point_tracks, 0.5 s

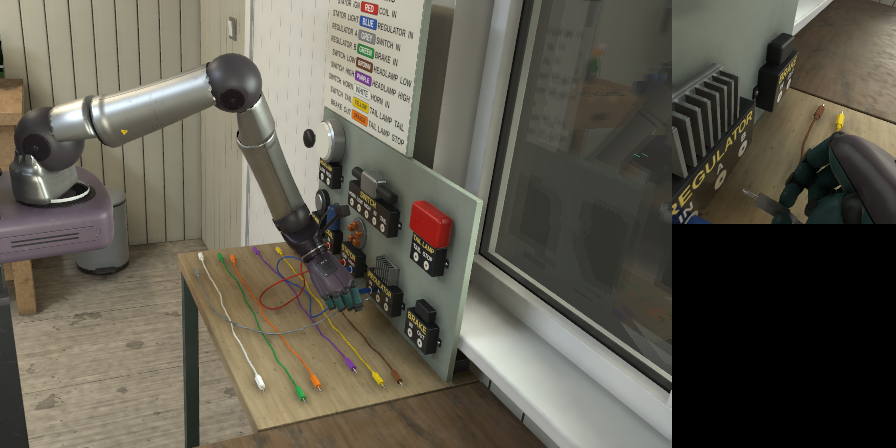R 38 179 1385, 33 78 52, 45 36 -82, 0, tips 18 35 106, 19 55 108, 7 45 63, -10 43 56, -22 42 51. Base. Camera 742, 7 -92 -39
0: (333.9, 264.6, 1.322)
1: (350.6, 304.7, 1.393)
2: (355.0, 309.2, 1.377)
3: (0.018, 0.035, 0.106)
4: (0.019, 0.055, 0.108)
5: (0.007, 0.045, 0.063)
6: (-0.010, 0.043, 0.056)
7: (-0.022, 0.042, 0.051)
base: (0.000, 0.000, 0.000)

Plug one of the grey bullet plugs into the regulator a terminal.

0: (338.8, 264.8, 1.327)
1: (355.3, 304.9, 1.397)
2: (359.6, 309.3, 1.381)
3: (0.018, 0.040, 0.104)
4: (0.020, 0.049, 0.105)
